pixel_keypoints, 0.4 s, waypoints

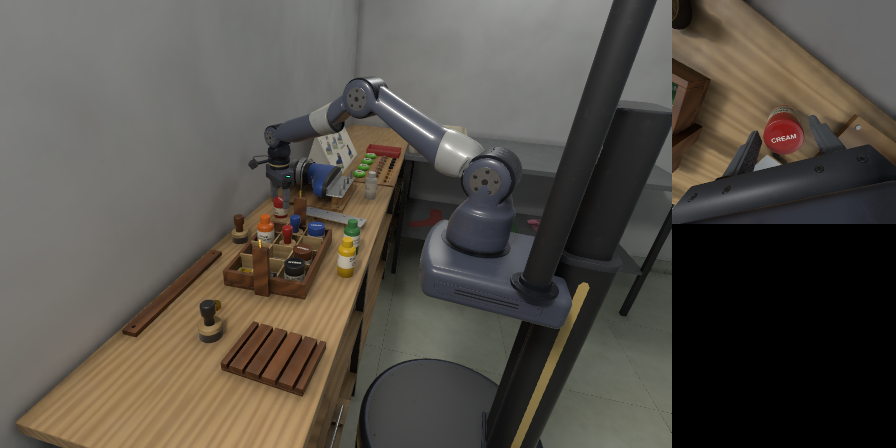R -190 -78 1265, -4 89 45, -59 -39 71, 69. Base. Camera 564, 5 -89 -45

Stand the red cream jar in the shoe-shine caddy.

R443414501446467515442462486 B500499500
